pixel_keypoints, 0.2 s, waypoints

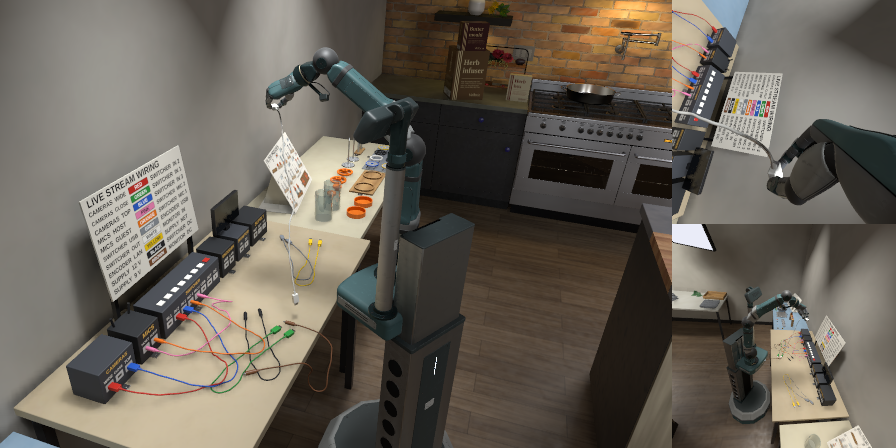R -194 -375 1723, -31 32 90, -91 17 -37, 7, tips 15 31 124, 16 60 125, 7 45 62. Base. Camera 2043, 3 -88 -48

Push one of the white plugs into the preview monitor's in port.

R451265483440293482435292484t503526490i505474489m500500500 B499500499
